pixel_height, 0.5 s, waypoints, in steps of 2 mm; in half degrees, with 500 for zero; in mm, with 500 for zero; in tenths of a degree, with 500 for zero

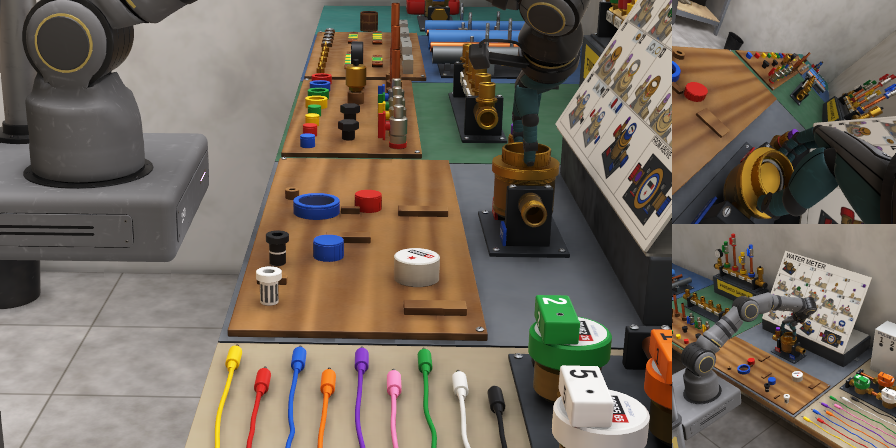R 222 337 1253, 0 100 0, 9 0 100, 48, tips 12 7 104, 20 68 105, 6 68 105. Base. Camera 1264, 0 32 95, 100 0 0

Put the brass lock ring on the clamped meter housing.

R526142466500643500485t502517498i499492499m500490498 B500500500
